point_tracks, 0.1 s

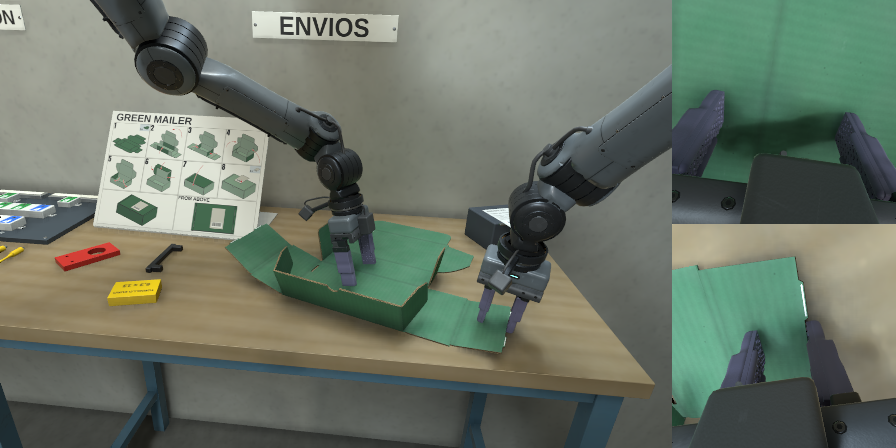R 272 157 718, -6 84 53, 89 29 -36, 37. L 48 91 873, 20 94 27, -44 33 -84, 94. Base. Camera 435, 3 -92 -38
0: (516.8, 259.7, 0.654)
1: (479.3, 310.4, 0.728)
2: (513.8, 322.8, 0.708)
10: (347.2, 211.9, 0.841)
11: (346.8, 279.8, 0.826)
12: (368.6, 256.5, 0.921)
base: (0.000, 0.000, 0.000)

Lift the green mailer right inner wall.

0: (511.9, 242.4, 0.646)
1: (474.3, 294.5, 0.722)
2: (508.4, 306.6, 0.702)
10: (346.1, 216.3, 0.843)
11: (346.2, 284.1, 0.828)
12: (367.7, 260.3, 0.923)
